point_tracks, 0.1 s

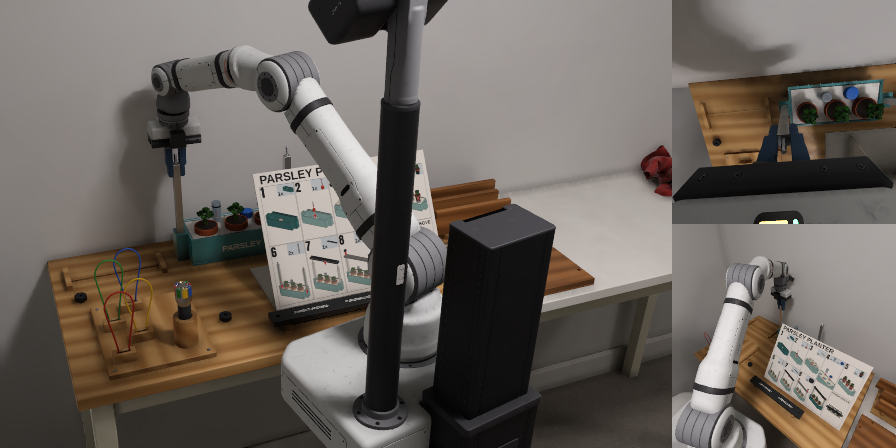R -367 -123 1847, -6 85 52, 92 -16 36, 15. Base. Camera 984, 3 -89 -46
0: (172.8, 121.4, 1.784)
1: (167.5, 170.3, 1.840)
2: (182.7, 168.3, 1.853)
base: (0.000, 0.000, 0.000)

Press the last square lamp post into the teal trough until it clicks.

0: (173.2, 127.4, 1.790)
1: (171.1, 175.5, 1.850)
2: (179.8, 174.3, 1.857)
base: (0.000, 0.000, -0.001)
